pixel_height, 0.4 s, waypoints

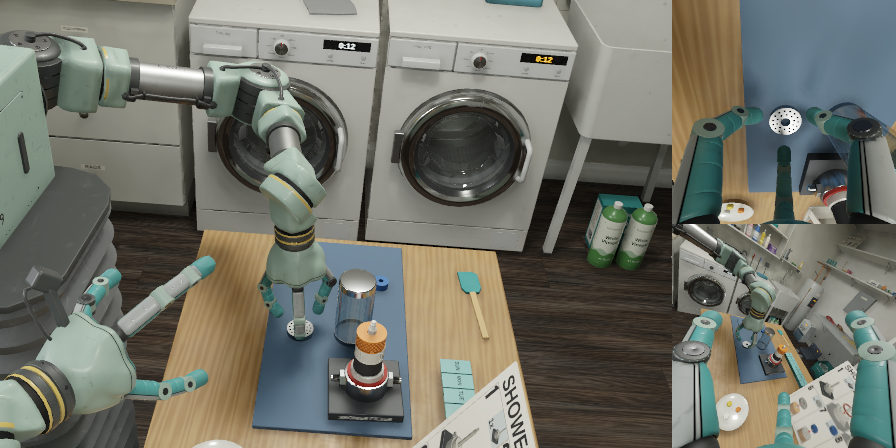R -133 556 591, 52 12 84, 85 -1 -53, 142, tips 0 -82 147, 71 41 147, -71 41 147. L 2 858 916, 8 100 -3, 82 -5 58, 56, tips 0 37 146, 31 -18 146, -31 -18 147. Camera 899, 4 59 81, 100 -7 0

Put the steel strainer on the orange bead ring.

R167309344500500500500 L299323024503500509499t500499500i500500500m500500500
